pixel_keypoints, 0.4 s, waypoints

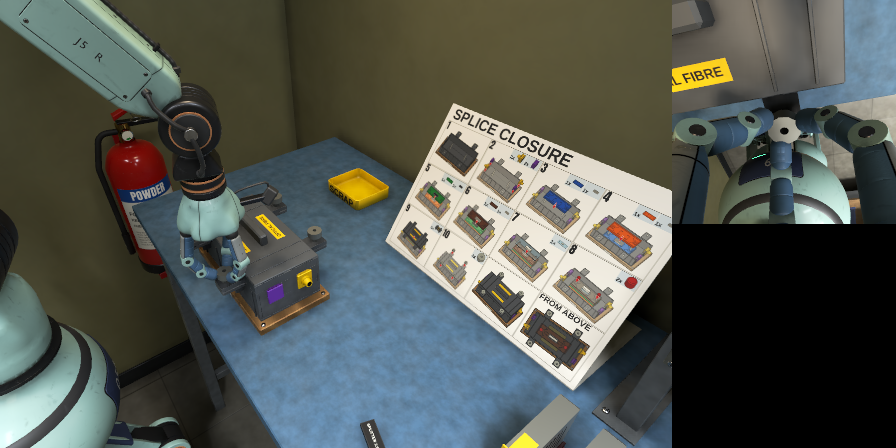R -178 72 693, 2 80 60, -10 60 -80, 19, tips 0 -18 146, 15 10 146, -16 6 146. Base. Camera 581, -2 -80 -60

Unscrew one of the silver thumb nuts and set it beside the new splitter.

R373472498384561486393571511t500509496i488490493m516499493 B500500500
